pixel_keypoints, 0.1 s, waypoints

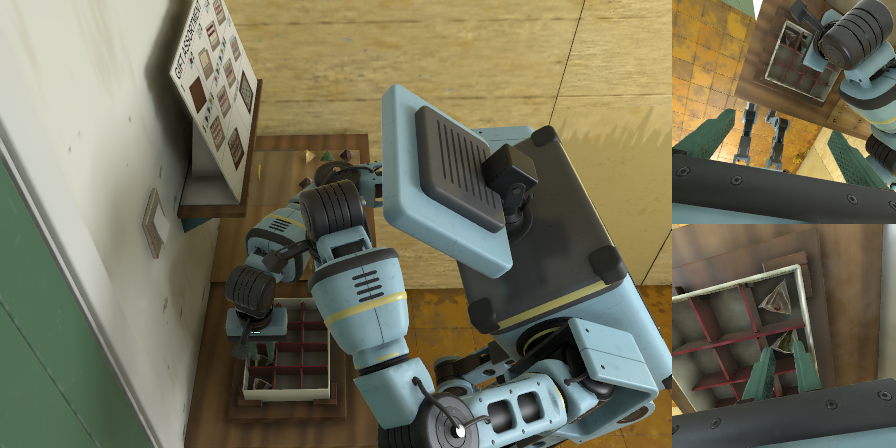R -148 259 1248, 1 70 71, -100 2 0, 23. L -13 101 985, -3 57 82, -19 -81 56, 110. Camera 1150, -1 -69 -72

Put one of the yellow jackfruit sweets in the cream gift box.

R425599488441655490420655490 L493533500
